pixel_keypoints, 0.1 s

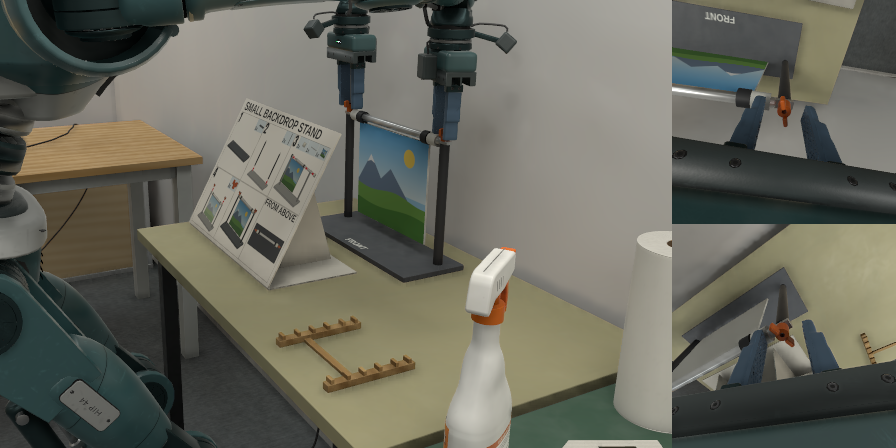R 167 -146 1201, -2 95 31, 20 31 -93, 40. L 27 -228 1438, 0 95 31, -42 -28 86, 40. Base. Camera 465, 2 -95 -31

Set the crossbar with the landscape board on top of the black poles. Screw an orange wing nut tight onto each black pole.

R612233498601346498613357498 L514210499507306499521313498 B500500500
